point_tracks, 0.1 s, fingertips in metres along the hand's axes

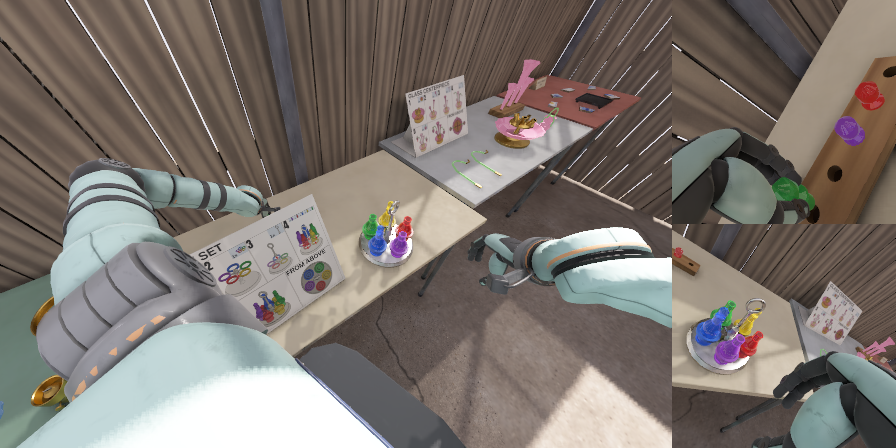R 278 86 433, 3 65 76, 10 -76 64, 38, tips 12 14 105, 20 65 106, 6 64 105. L -256 -23 834, 2 65 76, 19 74 -64, 12, tips 13 -26 104, 20 -49 105, 5 -52 105. Base. Head 37 47. Camera 676, -3 -65 -76
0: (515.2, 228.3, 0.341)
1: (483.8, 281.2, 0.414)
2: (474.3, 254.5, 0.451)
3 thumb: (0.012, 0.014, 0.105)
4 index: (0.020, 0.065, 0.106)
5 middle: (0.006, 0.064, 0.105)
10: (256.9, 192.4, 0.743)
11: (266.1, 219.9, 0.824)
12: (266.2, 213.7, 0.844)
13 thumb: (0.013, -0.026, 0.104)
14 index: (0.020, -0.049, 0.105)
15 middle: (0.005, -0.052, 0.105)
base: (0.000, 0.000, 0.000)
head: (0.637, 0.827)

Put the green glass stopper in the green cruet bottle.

0: (515.2, 228.2, 0.341)
1: (483.8, 281.2, 0.414)
2: (474.3, 254.4, 0.452)
3 thumb: (0.013, 0.014, 0.105)
4 index: (0.020, 0.065, 0.105)
10: (264.5, 183.9, 0.733)
11: (273.1, 211.2, 0.818)
12: (273.2, 207.3, 0.831)
13 thumb: (0.014, -0.034, 0.102)
14 index: (0.019, -0.046, 0.104)
15 middle: (0.005, -0.047, 0.103)
